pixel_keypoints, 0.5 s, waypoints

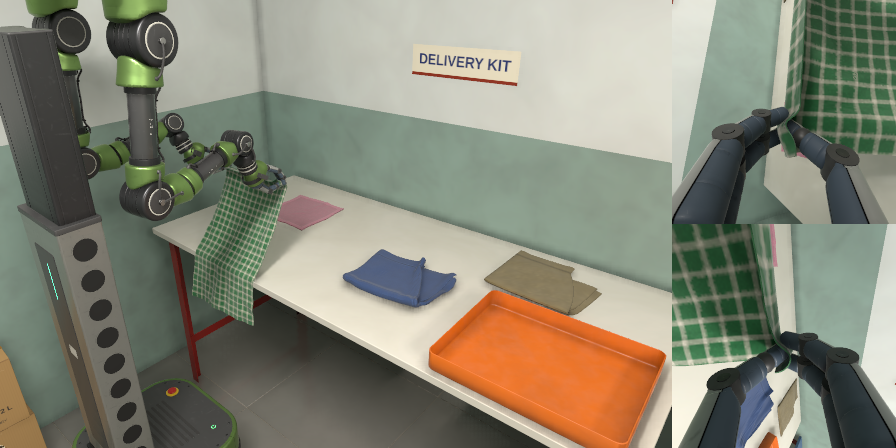R -186 -138 1714, 58 16 80, 31 -95 -4, 0, tips 0 -4 144, 12 5 146, -12 3 147. L -401 -216 1888, 90 28 34, -31 95 4, 0, tips 0 3 145, 12 -4 147, -12 -4 147. Base. Camera 1704, -2 -90 -43

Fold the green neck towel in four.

R417424497441441497443432497t500526483i500479489m500478488 L357395498388415498390407498t500473483i500523487m500523487 B501500500
